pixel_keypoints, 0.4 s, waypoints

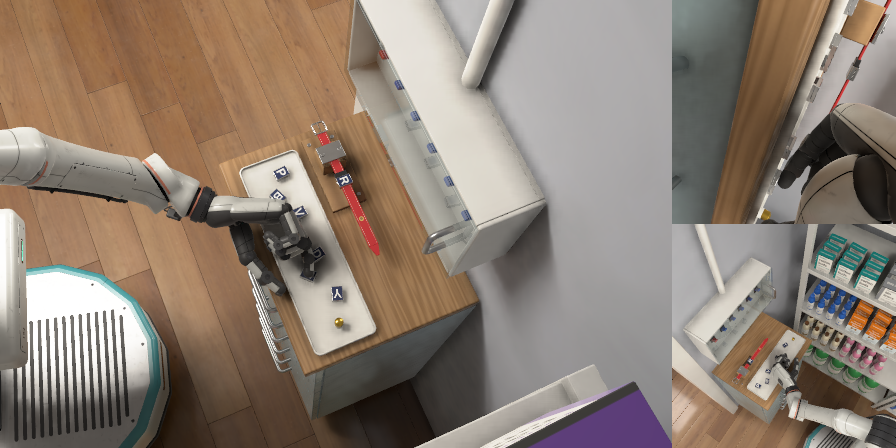R -79 94 1381, 48 87 5, 83 -48 28, 22, tips 21 36 177, 21 97 178, 9 61 105, -14 57 94, -31 56 84. Base. Camera 1361, 4 -34 -94

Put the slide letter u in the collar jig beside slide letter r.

R423486492448582492464566491t499500500i500500500m500500500r500500500l500501500 B500500500
